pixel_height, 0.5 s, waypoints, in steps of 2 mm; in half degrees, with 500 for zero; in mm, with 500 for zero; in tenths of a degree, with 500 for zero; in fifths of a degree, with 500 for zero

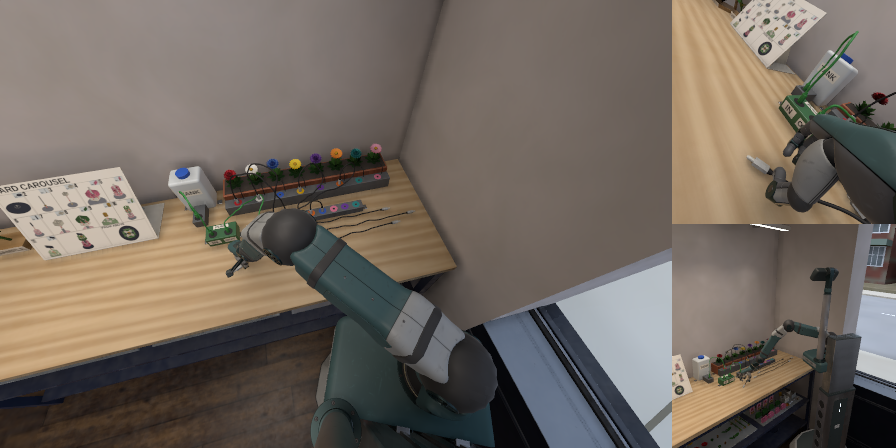R -360 858 385, -11 99 -11, -68 0 74, 10, tips 18 29 107, 17 65 108, 6 43 74. Base. Head 10 57. Camera 893, 0 84 54, 100 0 0

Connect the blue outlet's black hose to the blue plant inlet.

R240266000500497500494t500504500i501494500m500500499 B500500500
